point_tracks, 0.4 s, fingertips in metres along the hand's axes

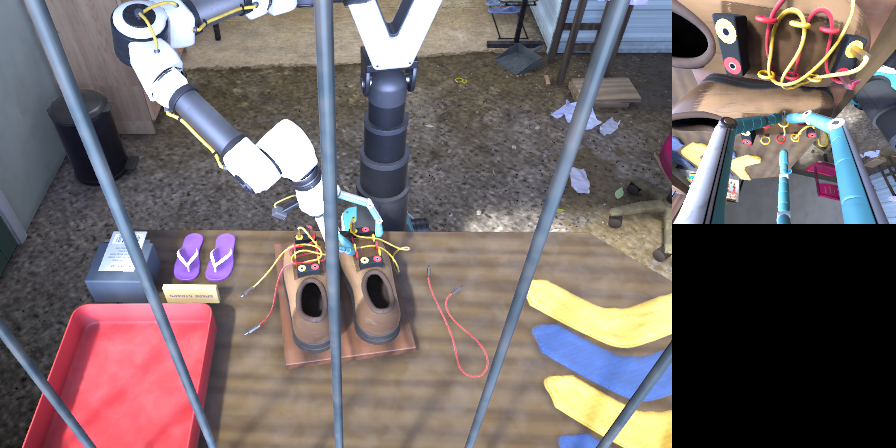R 33 46 1235, 41 63 66, 22 -77 59, 40, tips 0 -9 200, 8 5 200, -52 30 200. Base. Camera 1835, -2 -69 -72
0: (326.3, 208.2, 1.156)
1: (347.8, 256.9, 1.217)
2: (353.7, 233.9, 1.253)
3 thumb: (0.000, -0.009, 0.200)
4 index: (0.008, 0.005, 0.200)
5 middle: (-0.052, 0.030, 0.200)
base: (0.000, 0.000, 0.000)

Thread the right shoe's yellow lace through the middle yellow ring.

0: (326.3, 208.2, 1.156)
1: (348.6, 253.9, 1.222)
2: (353.0, 236.7, 1.248)
3 thumb: (0.000, -0.005, 0.198)
4 index: (0.003, -0.001, 0.198)
5 middle: (-0.053, 0.030, 0.199)
